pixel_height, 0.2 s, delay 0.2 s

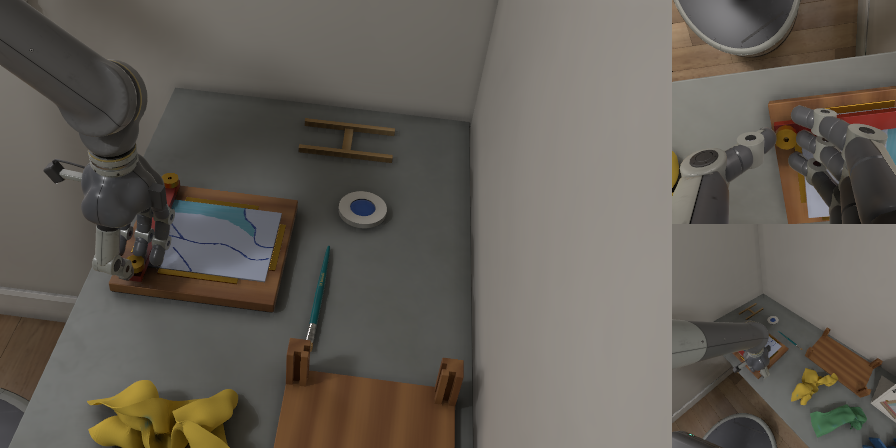R -244 840 786, 0 100 0, 29 0 96, 22, tips 0 -21 175, 30 16 176, 0 24 179, -30 17 177. Base. Camera 905, 4 69 72, 100 -6 0

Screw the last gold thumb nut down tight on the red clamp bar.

R130255065500595500485t500506498i500498500m500489497r500498500 B500500500
